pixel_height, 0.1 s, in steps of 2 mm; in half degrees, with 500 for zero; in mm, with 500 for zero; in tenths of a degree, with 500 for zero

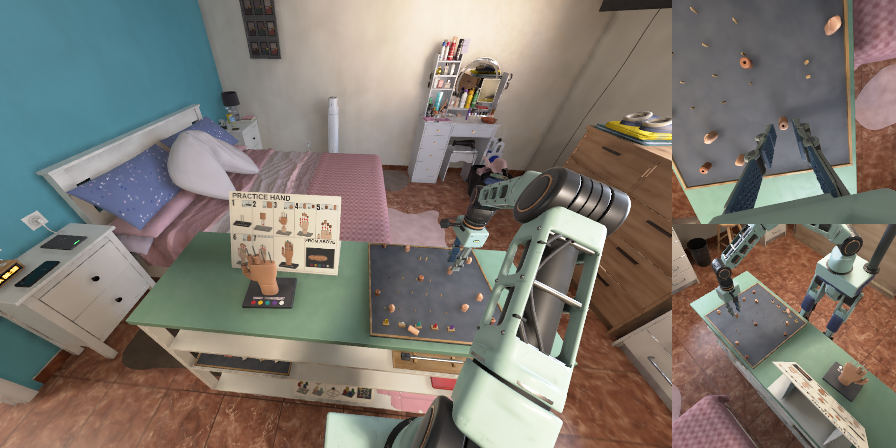R 435 651 555, 0 100 0, 1 0 100, 30. Base. Camera 1543, 0 65 76, 100 0 0

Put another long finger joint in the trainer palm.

R451265436500500500500 B500500500
